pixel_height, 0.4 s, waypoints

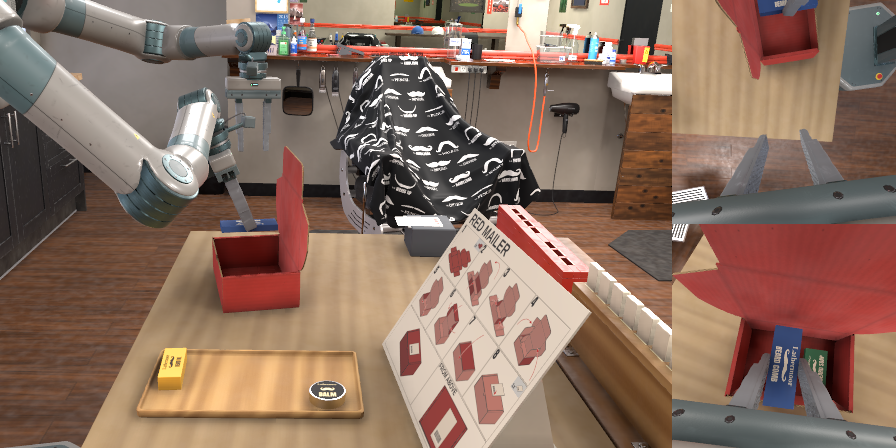R -175 447 1392, 36 93 9, 25 -1 -97, 44. L -193 337 1651, 0 100 0, -97 0 -25, 50. Base. Camera 594, 1 31 95, 100 -3 0

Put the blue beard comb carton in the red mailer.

R247224123501500500495 L252145256 B500500500
